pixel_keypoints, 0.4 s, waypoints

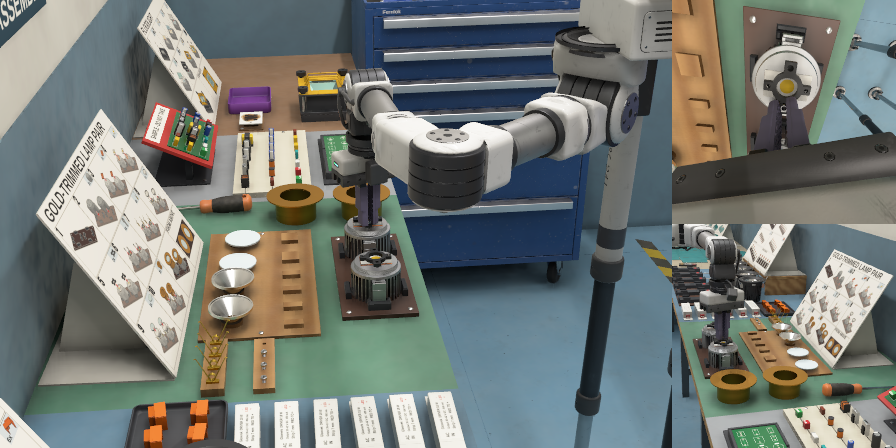R 54 -12 1533, 3 90 44, 91 -20 36, 8. Base. Camera 741, -2 -90 -43

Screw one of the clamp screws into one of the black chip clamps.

R530390500520492499542485501 B500500500
